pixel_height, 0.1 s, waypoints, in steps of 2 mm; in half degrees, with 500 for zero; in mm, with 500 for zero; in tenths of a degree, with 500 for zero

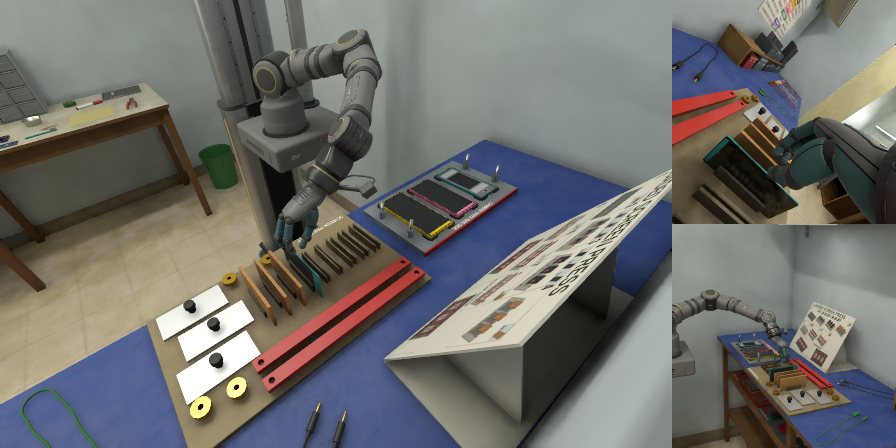R -108 406 426, -20 97 -16, -77 -26 -59, 12, tips 13 27 104, 20 52 105, 6 52 105. Base. Camera 1288, -6 64 76, 100 9 0

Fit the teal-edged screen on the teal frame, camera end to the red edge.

R298252430500500500499t500500499i500500500m500500500 B500500500
